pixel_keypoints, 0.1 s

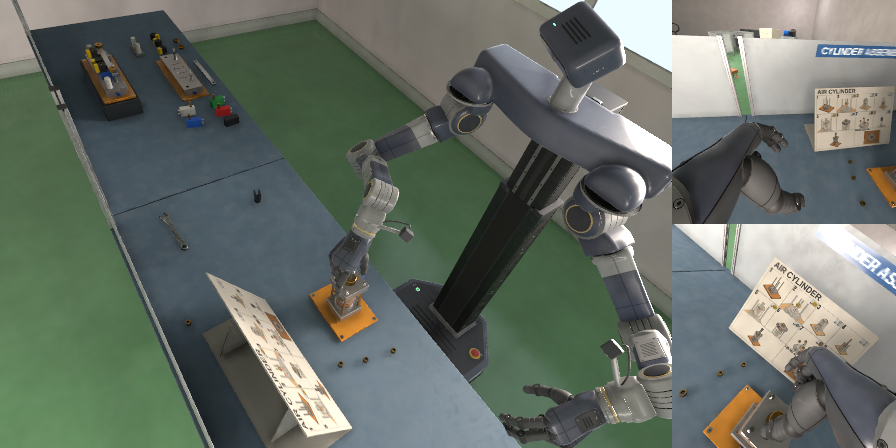R 38 147 1098, 0 71 70, -68 52 -52, 56, tips 15 -2 124, 15 94 125, 6 43 74, -10 40 66, -22 39 59. L 348 345 827, -52 14 84, 70 -49 52, 69, tips 15 -4 125, 24 -89 125, 6 -88 125, -10 -40 66, -21 -39 60. Base. Camera 1122, 11 -64 -76

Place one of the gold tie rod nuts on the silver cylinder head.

R515575501519608498503628507t500512492i501486487m500500500r500500500l501500499 L743793500693745501668797498t500500500i500500500m500500500r500500500l499500499 B500500500
